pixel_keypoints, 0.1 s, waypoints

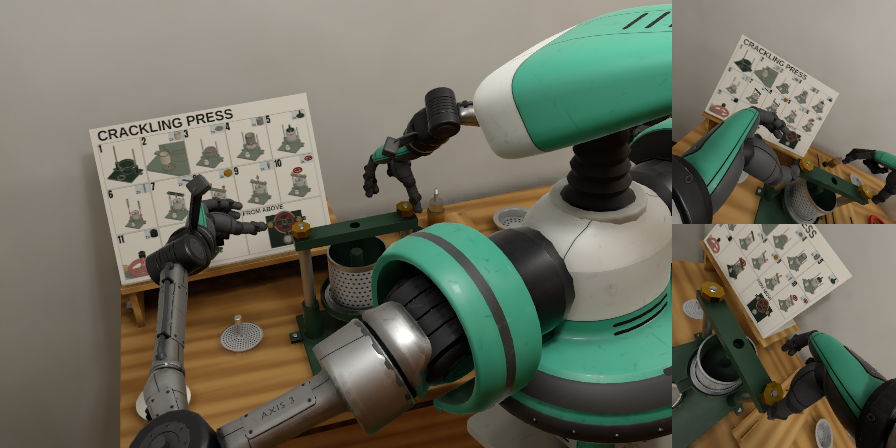R 101 -47 1350, 7 83 56, -68 -37 63, 89, tips 8 -8 123, 23 96 126, 7 96 126, -10 40 66, -21 39 60. L -146 -9 1210, 70 -3 71, 67 37 -64, 53, tips 14 -13 125, 23 -80 126, 6 -81 126, -10 -40 66, -21 -39 60. Base. Camera 977, -7 -83 -56

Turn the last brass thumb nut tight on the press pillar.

R541373500564476502526449496t510507502i501499500m500500500r500500499l500501500 L348494501424502499396477502t500500500i500500500m500500500r500500500l500500500 B501500500
